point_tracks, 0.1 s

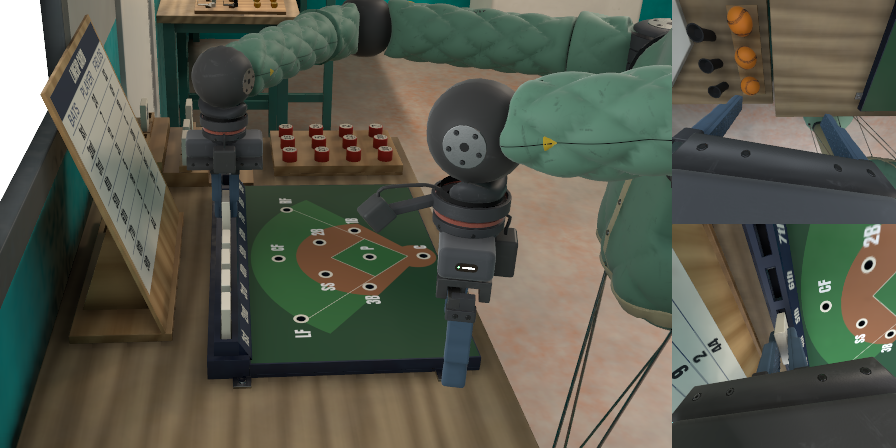R -168 -24 1368, -4 89 45, 99 -2 11, 11. L 113 106 851, -4 89 46, 13 -45 88, 110. Base. Camera 1538, 4 -89 -45
0: (223.4, 133.9, 1.313)
1: (214.7, 207.3, 1.366)
2: (235.2, 207.0, 1.370)
10: (467.0, 222.7, 0.796)
11: (454.8, 299.1, 0.908)
12: (453.2, 375.7, 0.793)
base: (0.000, 0.000, 0.000)

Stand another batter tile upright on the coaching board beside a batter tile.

0: (223.4, 138.5, 1.317)
1: (218.3, 211.6, 1.370)
2: (231.6, 211.4, 1.373)
10: (466.9, 222.6, 0.796)
11: (454.8, 298.9, 0.908)
12: (453.1, 375.6, 0.793)
